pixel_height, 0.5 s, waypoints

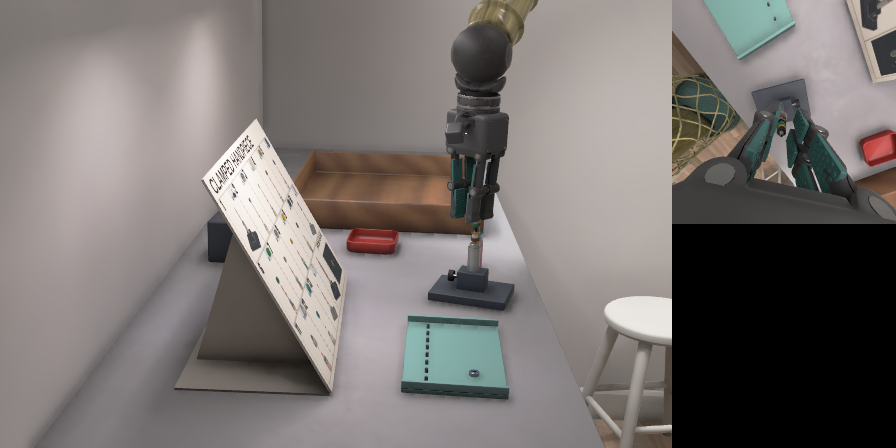R 213 347 1302, 0 100 1, -62 -1 78, 19. Camera 497, 0 28 96, 100 -2 0

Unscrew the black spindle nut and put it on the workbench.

R469203151500622501500
